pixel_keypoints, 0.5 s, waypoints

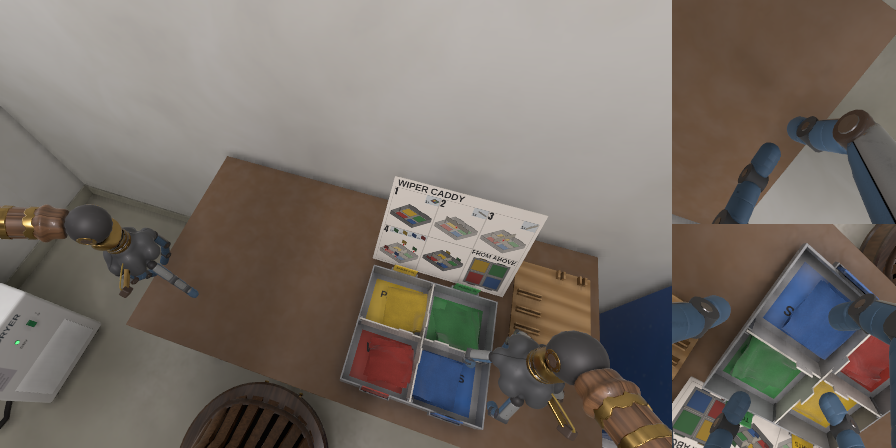R 368 341 797, -1 48 88, -90 -39 20, 119, tips 0 -74 179, 65 0 179, 0 65 179, -62 0 179. L -492 117 986, 4 41 91, -56 77 -32, 16, tips 0 18 179, 146 0 158, 0 -18 179, -146 0 157. Base. Camera 1090, 0 -48 -88

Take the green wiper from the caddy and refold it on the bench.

R684701522680730522640695516t500523500i476500500m500476500r523500500 L298539500319567501326555499t500500500m500500500r500500500 B500500500
